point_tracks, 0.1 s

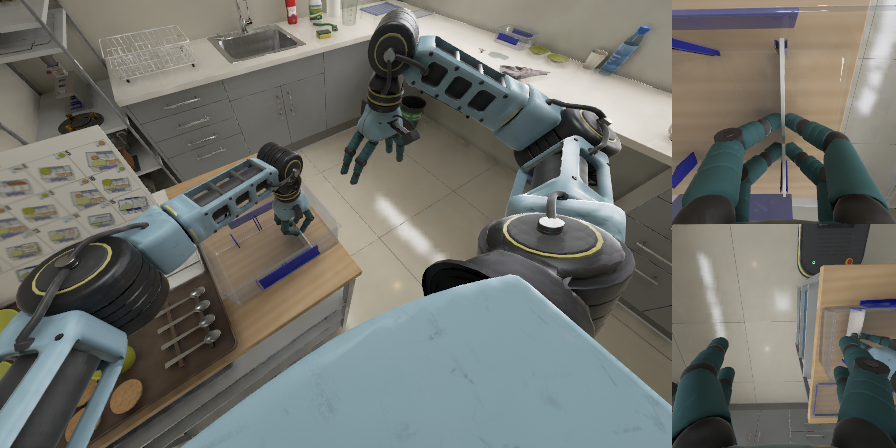R 84 -140 510, 0 56 83, -83 46 -31, 112, tips 19 -66 131, 19 66 131, -19 66 131, -19 -66 131. L -110 6 621, -1 56 83, 82 -47 32, 0, tips 19 7 131, 19 -8 131, -19 -8 131, -19 8 131. Base. Camera 578, 0 -55 -83
0: (381.0, 110.4, 0.410)
1: (393.8, 151.3, 0.530)
2: (348.4, 173.0, 0.490)
3: (0.019, -0.066, 0.131)
4: (0.019, 0.066, 0.131)
5: (-0.019, 0.066, 0.131)
6: (-0.019, -0.066, 0.131)
10: (287.9, 196.7, 0.521)
11: (298.3, 223.3, 0.624)
12: (292.0, 226.7, 0.618)
13: (0.019, 0.007, 0.131)
14: (0.019, -0.008, 0.131)
15: (-0.019, -0.008, 0.131)
16: (-0.019, 0.008, 0.131)
base: (0.000, 0.000, 0.000)

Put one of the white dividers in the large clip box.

0: (381.1, 110.4, 0.410)
1: (393.8, 151.2, 0.531)
2: (348.5, 173.0, 0.490)
10: (287.8, 196.2, 0.519)
11: (298.9, 222.7, 0.623)
12: (291.4, 226.7, 0.615)
13: (0.019, 0.010, 0.131)
14: (0.019, -0.011, 0.131)
15: (-0.019, -0.011, 0.131)
16: (-0.019, 0.011, 0.131)
